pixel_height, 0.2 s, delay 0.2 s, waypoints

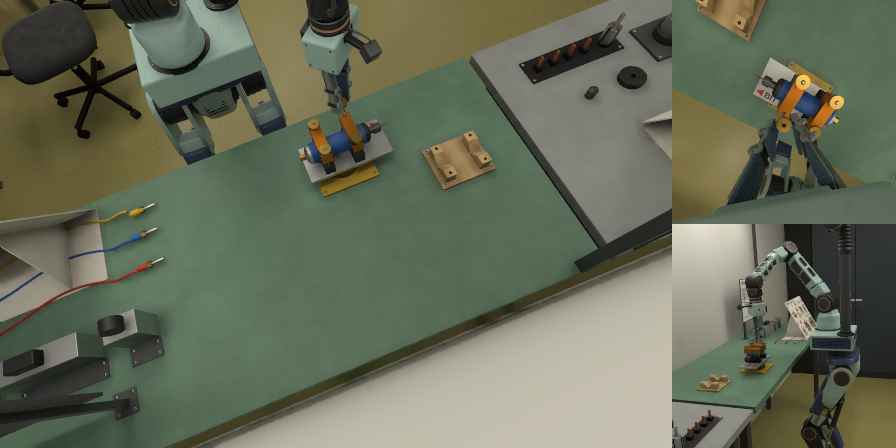R -57 614 509, -1 100 1, -41 0 -91, 24. Base. Camera 789, -10 93 36, 99 11 0

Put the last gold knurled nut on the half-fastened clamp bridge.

R342102167499501498477 B500500500
